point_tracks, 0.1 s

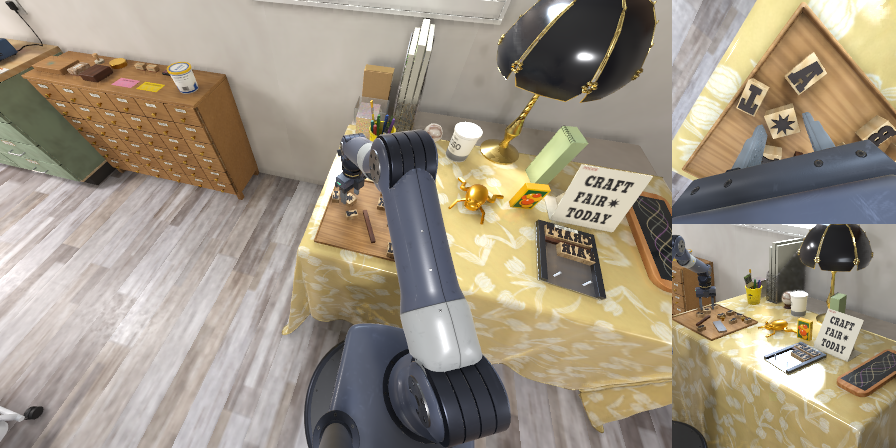R 52 -103 925, 0 55 84, 74 -56 37, 54. Base. Camera 751, 0 -56 -83
0: (351.2, 171.2, 0.825)
1: (341.9, 200.2, 0.911)
2: (356.5, 189.6, 0.939)
base: (0.000, 0.000, 0.000)

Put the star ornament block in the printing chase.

0: (351.2, 172.4, 0.829)
1: (342.0, 201.1, 0.915)
2: (356.5, 190.5, 0.943)
